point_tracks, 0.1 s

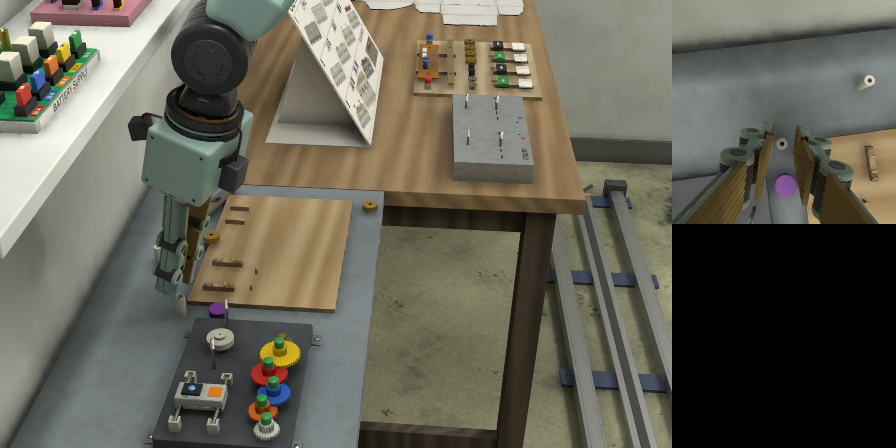R -210 64 1203, -23 77 59, 36 -50 79, 23. Base. Camera 759, 0 -85 -53
0: (187.7, 200.0, 1.131)
1: (166.9, 280.5, 1.186)
2: (183.1, 263.0, 1.220)
base: (0.000, 0.000, 0.000)

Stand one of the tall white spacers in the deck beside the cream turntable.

0: (187.9, 201.1, 1.132)
1: (167.0, 281.4, 1.187)
2: (183.2, 263.8, 1.220)
